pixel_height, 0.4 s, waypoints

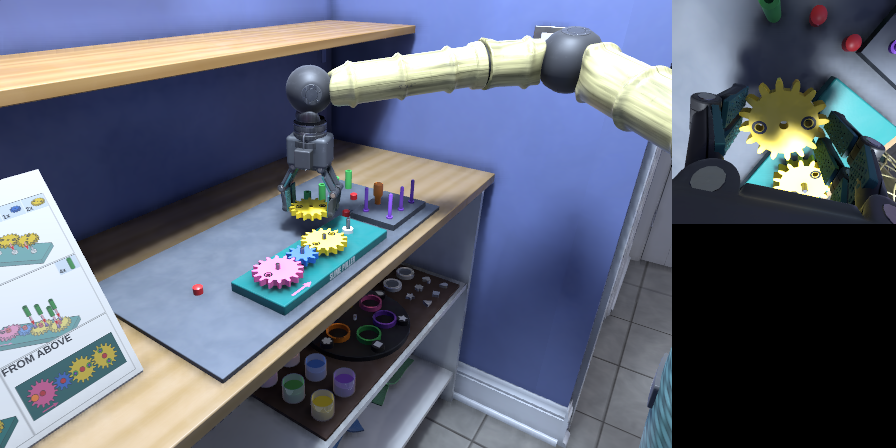R -49 418 914, -1 100 1, 96 1 -28, 81. Base. Camera 491, 0 45 89, 100 0 0

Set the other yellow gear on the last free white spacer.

R337205083499550499490 B500500500
